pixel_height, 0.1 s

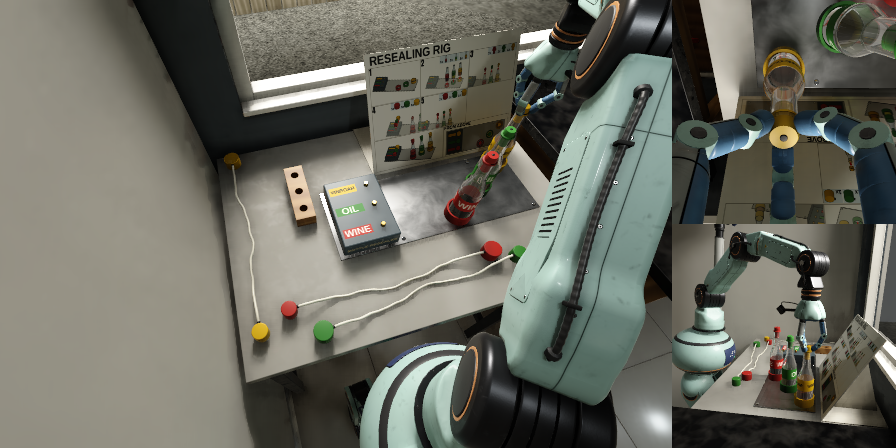R 439 494 615, 1 100 0, -97 1 24, 18, tips 0 -17 146, 15 9 145, -15 7 145. Base. Head -17 59. Camera 698, 0 86 52, 100 0 0

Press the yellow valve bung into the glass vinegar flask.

R523107200500500500485t500511495i488492494m513493494
